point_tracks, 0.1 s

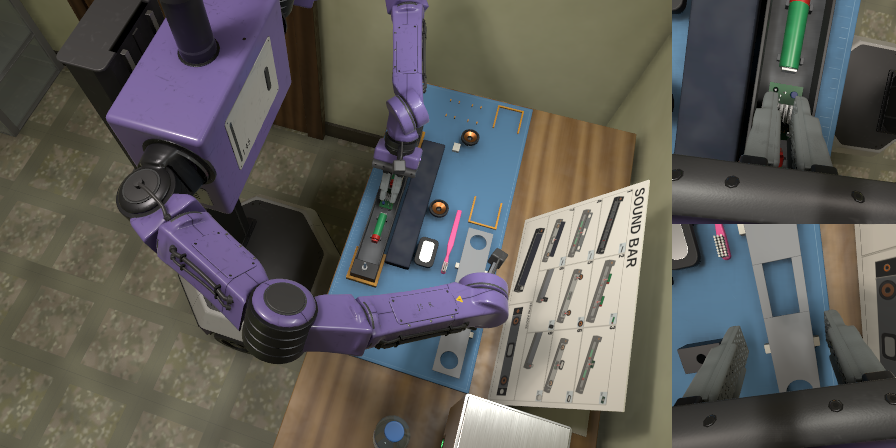R 255 157 1099, 11 17 98, 95 28 -15, 68. L 119 -67 1264, -12 76 64, -95 -28 15, 13. Base. Camera 1160, -2 -43 -90
0: (474.0, 301.7, 0.982)
1: (443.9, 297.1, 1.106)
2: (488.2, 310.7, 1.093)
10: (398.2, 147.8, 1.188)
11: (380.9, 191.2, 1.267)
12: (395.1, 195.1, 1.261)
base: (0.000, 0.000, 0.000)

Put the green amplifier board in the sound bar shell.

0: (474.1, 301.6, 0.982)
1: (443.9, 297.0, 1.106)
2: (488.2, 310.6, 1.093)
10: (398.0, 150.2, 1.196)
11: (383.5, 193.9, 1.274)
12: (392.2, 196.3, 1.271)
